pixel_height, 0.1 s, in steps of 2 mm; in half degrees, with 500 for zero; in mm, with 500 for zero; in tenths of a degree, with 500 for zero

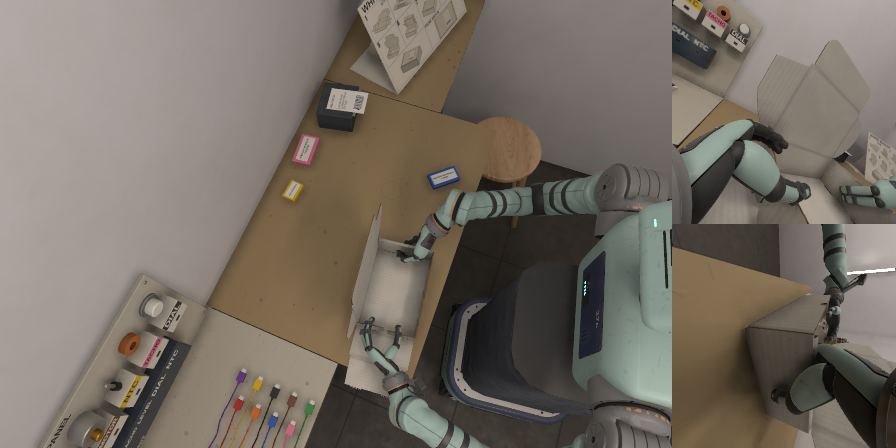R 97 1125 370, -62 75 23, -28 6 -96, 4, tips 11 33 103, 18 50 104, 4 50 104. L 38 1084 161, 25 14 96, 96 11 -27, 52, tips 13 -8 105, 17 -72 105, 5 -74 105. Base. Camera 1977, -7 93 37, 100 8 0

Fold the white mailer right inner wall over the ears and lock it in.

R402249421500500500496t503506498i499493498m500495498 L384325446500500499501t499501500i500500500m499501500 B500500500
